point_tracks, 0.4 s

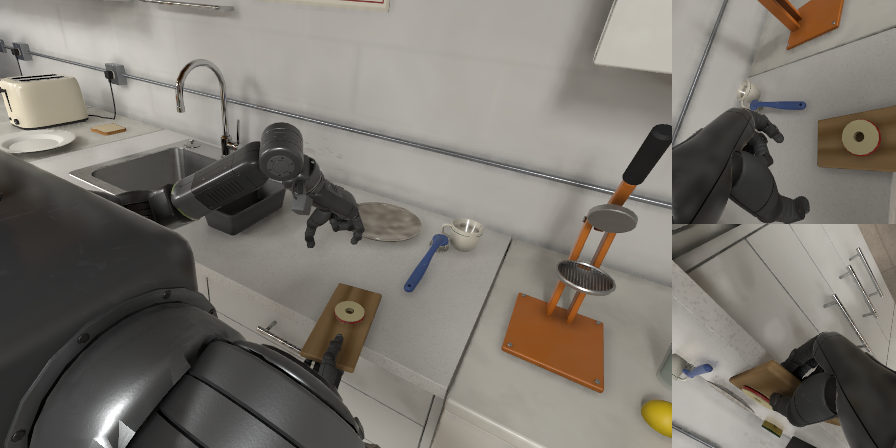R 5 223 715, 33 -62 71, 8 77 63, 9, tips 15 35 124, 21 59 125, 4 59 125, -13 56 122, -28 56 110. L -5 33 760, -12 73 67, -97 6 -24, 48, tips 15 -4 123, 15 -90 125, 6 -44 74, -10 -40 66, -22 -39 60. Camera 552, 7 -87 -49
0: (313.3, 406.8, 0.629)
1: (337.2, 339.9, 0.706)
2: (338.4, 348.9, 0.724)
3: (0.015, 0.035, 0.124)
4: (0.021, 0.059, 0.125)
5: (0.004, 0.059, 0.125)
6: (-0.013, 0.056, 0.122)
7: (-0.028, 0.056, 0.110)
10: (340.5, 191.5, 0.680)
11: (315.2, 240.9, 0.752)
12: (349.2, 238.6, 0.768)
13: (0.015, -0.004, 0.123)
14: (0.015, -0.090, 0.125)
15: (0.006, -0.044, 0.074)
16: (-0.010, -0.040, 0.066)
17: (-0.022, -0.039, 0.060)

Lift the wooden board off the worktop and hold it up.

0: (313.4, 393.8, 0.619)
1: (337.9, 328.7, 0.698)
2: (338.7, 335.3, 0.710)
3: (0.017, 0.050, 0.119)
4: (0.020, 0.049, 0.122)
5: (0.004, 0.055, 0.124)
6: (-0.012, 0.052, 0.121)
7: (-0.028, 0.055, 0.110)
10: (348.6, 199.9, 0.688)
11: (324.2, 253.8, 0.748)
12: (358.3, 251.4, 0.764)
13: (0.015, -0.003, 0.123)
14: (0.015, -0.090, 0.124)
16: (-0.010, -0.040, 0.067)
